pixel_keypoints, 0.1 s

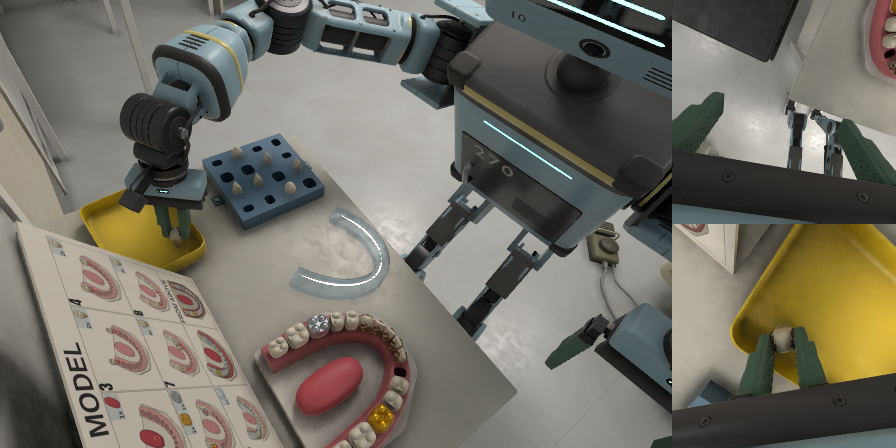R -279 10 707, -14 72 68, -99 -10 -10, 20. L 289 188 431, -12 60 79, -67 -63 38, 110. Base. Camera 644, 12 -60 -79

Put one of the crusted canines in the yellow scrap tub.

R331425499346508498334507501 L857706500 B500500500
